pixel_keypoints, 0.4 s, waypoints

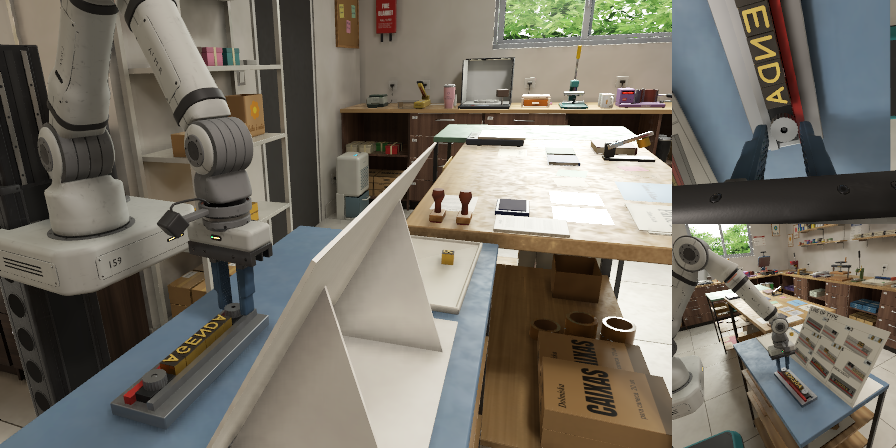R -144 112 684, 3 95 31, -88 -13 47, 30. Base. Camera 364, -3 -95 -31

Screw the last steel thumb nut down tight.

R388497499415609530378621468 B500500500
